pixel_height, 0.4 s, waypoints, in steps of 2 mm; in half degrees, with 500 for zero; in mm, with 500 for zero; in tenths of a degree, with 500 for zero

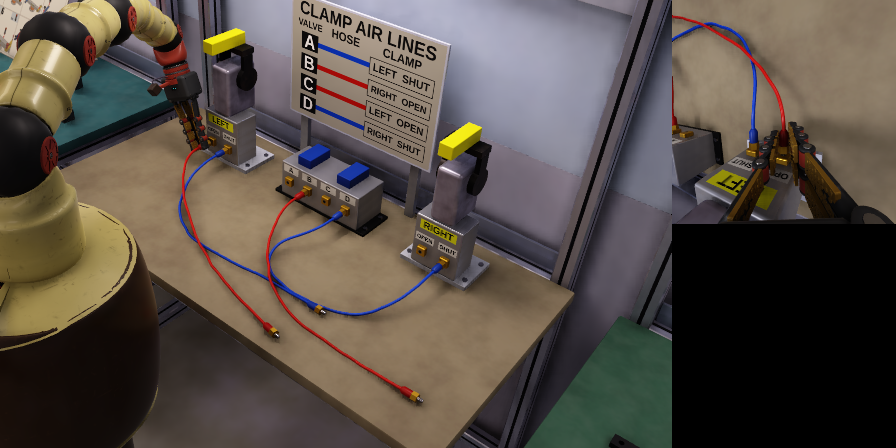R -298 975 1609, 30 92 -27, -73 40 55, 14. Base. Camera 1901, 3 60 80, 100 -5 0

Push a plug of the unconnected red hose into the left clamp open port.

R203140463500500500486 B500500500
